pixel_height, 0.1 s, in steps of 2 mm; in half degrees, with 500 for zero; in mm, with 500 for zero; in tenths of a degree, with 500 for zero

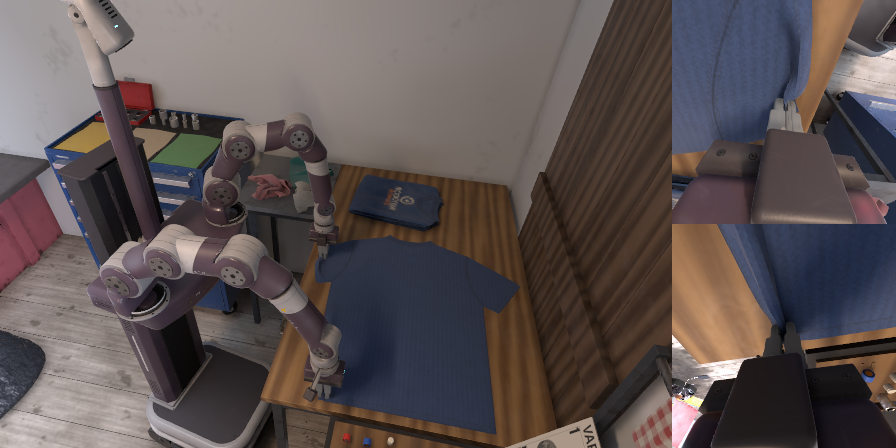R 3 1050 585, 1 100 1, 98 0 -19, 8. L -11 1050 1105, -1 100 0, -98 -1 19, 4. Base. Camera 1865, 2 64 77, 100 -3 0

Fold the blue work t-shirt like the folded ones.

R323390407499500501499 L322253408500500500499
